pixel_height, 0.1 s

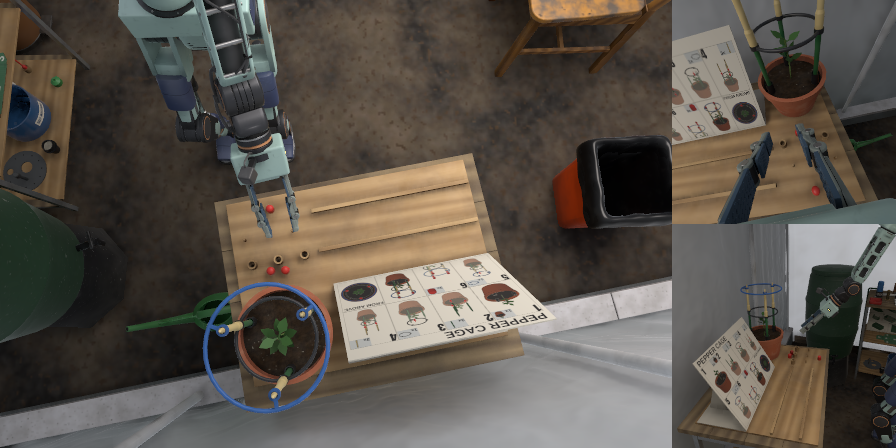R -116 887 151, 16 72 -67, -97 -1 -24, 43. Base. Camera 1097, 0 99 17, 100 0 0

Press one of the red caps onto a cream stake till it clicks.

R273213169502493500500
